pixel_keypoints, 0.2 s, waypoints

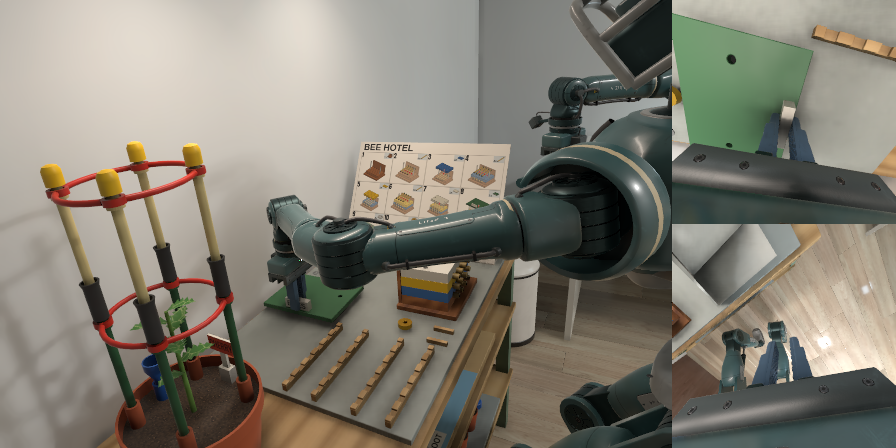R 535 -101 1101, 10 93 36, 79 -30 54, 18. L -81 168 999, 9 92 38, -51 37 -78, 15. Base. Camera 566, -11 -92 -37

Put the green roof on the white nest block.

L455540500459617506464610494 B500500500
